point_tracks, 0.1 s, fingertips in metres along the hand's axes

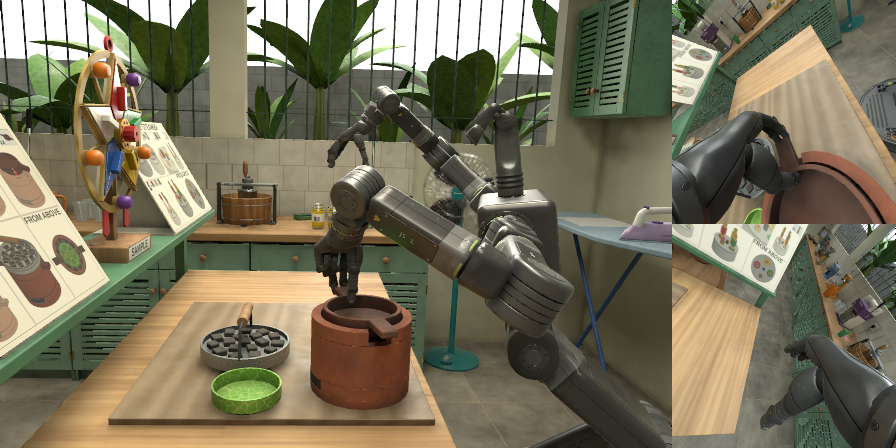R 40 -183 1578, -2 99 17, -96 -7 28, 96, tips 15 -12 123, 21 106 124, 4 106 125, -13 107 122, -28 104 102. L 17 126 958, -1 99 14, 31 14 -94, 51, tips 15 -12 125, 24 -79 125, 6 -79 125, -10 -42 56, -22 -42 51. Base. Camera 442, 3 -98 -17
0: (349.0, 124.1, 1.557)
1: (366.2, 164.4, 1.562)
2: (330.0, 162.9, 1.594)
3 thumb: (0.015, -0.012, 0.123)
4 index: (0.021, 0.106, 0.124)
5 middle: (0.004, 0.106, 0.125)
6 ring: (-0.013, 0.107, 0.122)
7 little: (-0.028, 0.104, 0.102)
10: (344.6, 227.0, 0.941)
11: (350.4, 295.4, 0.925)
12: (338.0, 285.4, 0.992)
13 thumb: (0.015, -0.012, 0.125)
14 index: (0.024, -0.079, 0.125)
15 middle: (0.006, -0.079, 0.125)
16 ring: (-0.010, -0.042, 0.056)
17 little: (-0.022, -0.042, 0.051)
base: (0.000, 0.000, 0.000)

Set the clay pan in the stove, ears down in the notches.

0: (349.1, 124.1, 1.558)
1: (366.3, 164.4, 1.562)
2: (330.1, 162.9, 1.594)
10: (344.4, 232.7, 0.945)
11: (348.9, 299.9, 0.934)
12: (339.1, 291.9, 0.988)
13 thumb: (0.016, -0.043, 0.118)
14 index: (0.023, -0.065, 0.123)
15 middle: (0.006, -0.065, 0.122)
16 ring: (-0.010, -0.043, 0.056)
17 little: (-0.021, -0.042, 0.051)
